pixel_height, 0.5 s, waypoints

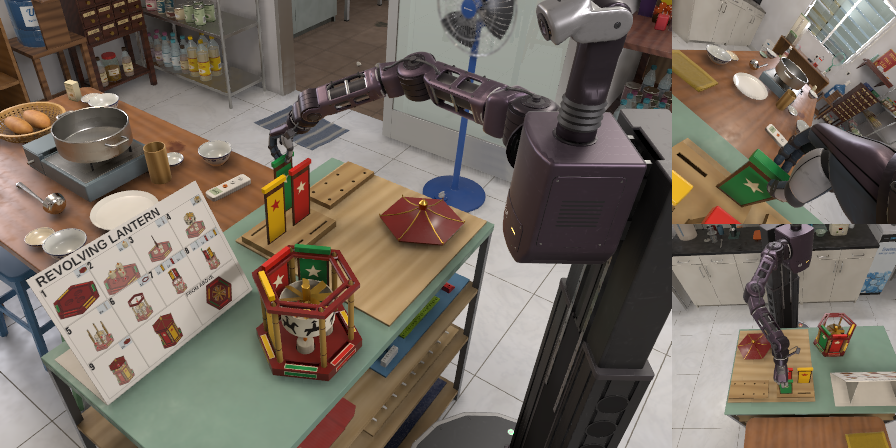R -144 843 1349, 0 100 0, -79 0 61, 15, tips 13 24 104, 20 54 105, 6 51 105, -8 34 55, -18 33 50. Base. Camera 1049, 0 62 78, 100 0 0

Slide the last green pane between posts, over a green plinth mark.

R280156205500501500495t500500500i500492500m499498500r500500500l500500500 B500500500
